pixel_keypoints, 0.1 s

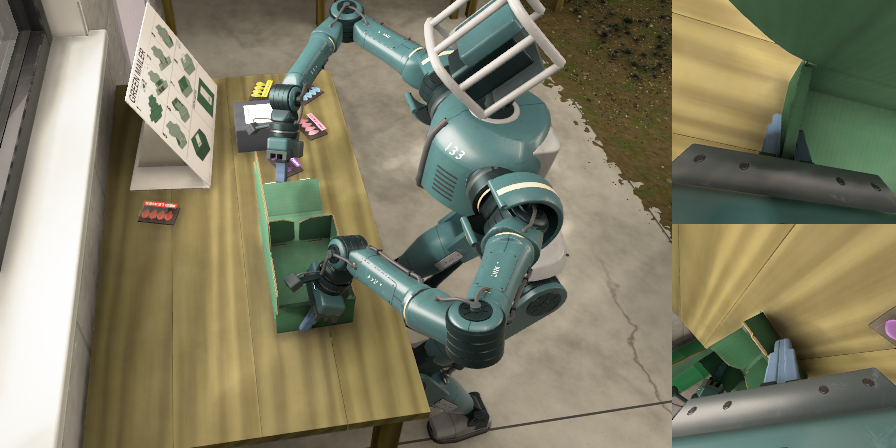R -128 -83 1538, -7 98 20, 18 -19 97, 0. L -61 195 1313, -40 69 60, -21 -71 67, 9. Base. Camera 1111, 3 -69 -73

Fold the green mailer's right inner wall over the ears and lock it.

R445387508441464504444463504 L492589505466638502469653506 B500500500
